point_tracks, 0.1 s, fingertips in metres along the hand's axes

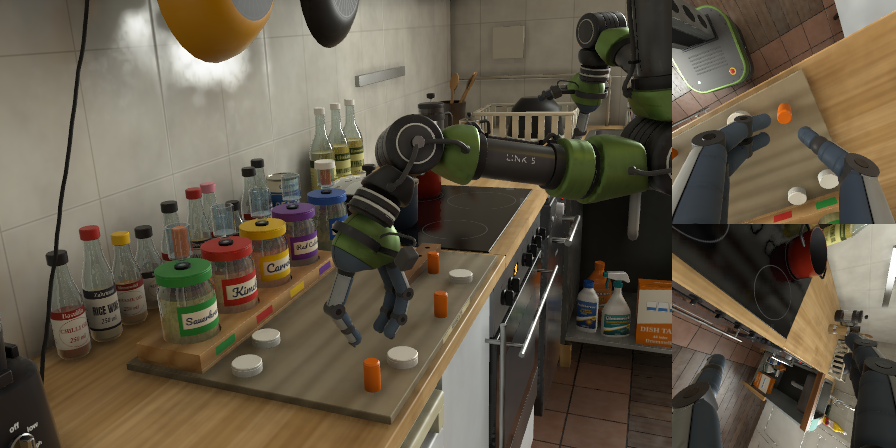R 515 -236 1506, -20 44 88, -26 -89 38, 126, tips 0 -75 146, 12 74 147, -12 74 147. L 43 134 837, 6 96 29, -84 20 -50, 29, tips 0 24 145, 12 -23 147, -12 -23 147. Base. Camera 460, -6 -96 -28
0: (586.6, 88.5, 1.401)
1: (571.0, 147.4, 1.479)
2: (546.4, 94.8, 1.534)
3 thumb: (0.000, -0.075, 0.146)
4 index: (0.012, 0.074, 0.147)
5 middle: (-0.012, 0.074, 0.147)
10: (364.5, 238.7, 0.803)
11: (352.9, 333.2, 0.825)
12: (384.4, 322.3, 0.850)
13 thumb: (0.000, 0.024, 0.145)
14 index: (0.012, -0.023, 0.147)
15 middle: (-0.012, -0.023, 0.147)
base: (0.000, 0.000, 0.000)

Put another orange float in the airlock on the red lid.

0: (586.7, 88.5, 1.401)
1: (571.0, 147.4, 1.478)
2: (546.4, 94.8, 1.534)
10: (363.5, 262.6, 0.810)
11: (352.0, 355.8, 0.832)
12: (383.4, 344.3, 0.857)
13 thumb: (0.000, 0.023, 0.145)
14 index: (0.012, -0.023, 0.146)
